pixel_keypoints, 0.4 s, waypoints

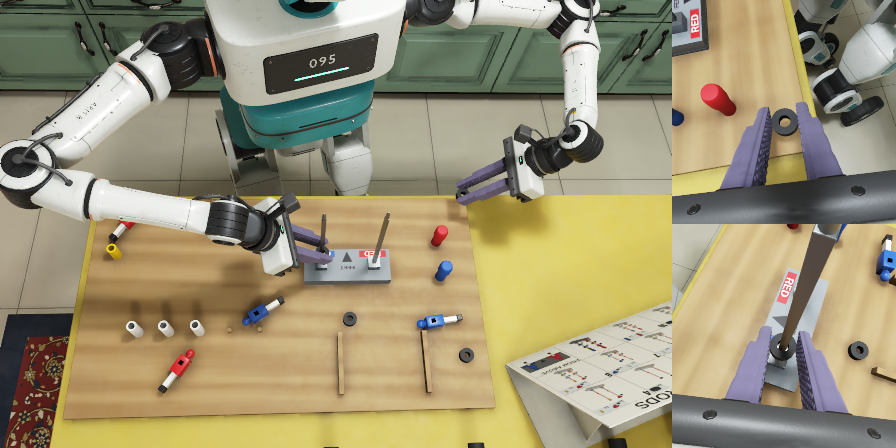R -27 52 1069, 56 21 80, 24 88 -41, 27. L 275 -67 1168, -65 31 69, 2 -90 43, 27. Base. Camera 1103, 5 -43 -90

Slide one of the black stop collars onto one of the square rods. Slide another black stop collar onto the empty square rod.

R448535539481529539488572533 L675420501626445496626458505 B500500500
